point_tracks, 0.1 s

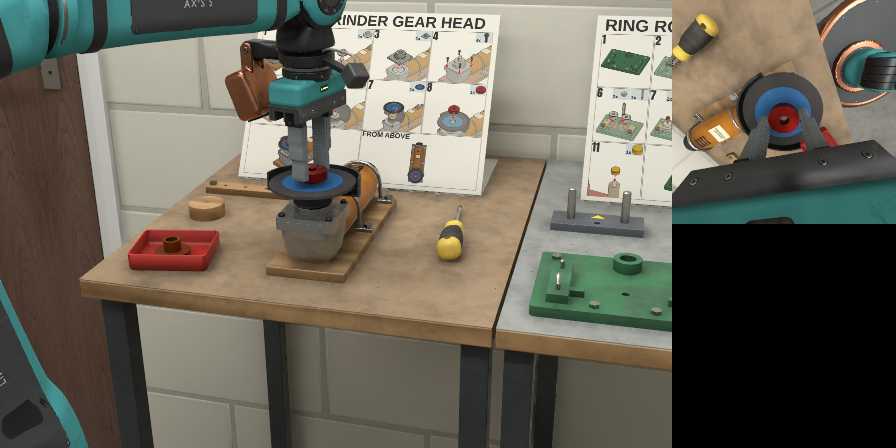R -33 -75 1216, 3 93 38, -52 33 -79, 40. Camera 532, -3 -93 -38
0: (306.6, 74.7, 1.171)
1: (322.2, 158.9, 1.239)
2: (297.4, 171.9, 1.193)

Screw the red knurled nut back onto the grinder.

0: (307.2, 75.4, 1.171)
1: (327.9, 163.0, 1.226)
2: (292.8, 168.9, 1.207)
